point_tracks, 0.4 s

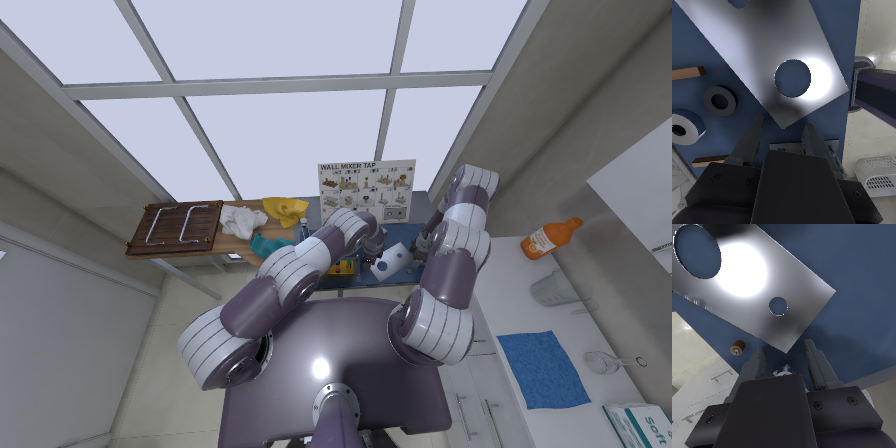R 338 146 958, 1 53 85, 26 -82 51, 56. L 135 157 951, 0 55 84, -25 81 -53, 56. Base. Camera 922, 0 -54 -84
0: (422.9, 244.4, 0.856)
1: (413.3, 265.3, 0.938)
2: (414.7, 249.2, 0.977)
10: (370.7, 247.0, 0.850)
11: (365.3, 268.1, 0.931)
12: (368.4, 252.0, 0.971)
base: (0.000, 0.000, 0.000)

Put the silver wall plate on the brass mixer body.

0: (420.9, 245.9, 0.866)
1: (411.7, 266.3, 0.948)
2: (413.2, 250.3, 0.987)
10: (370.9, 248.5, 0.860)
11: (365.6, 269.2, 0.941)
12: (368.7, 253.2, 0.981)
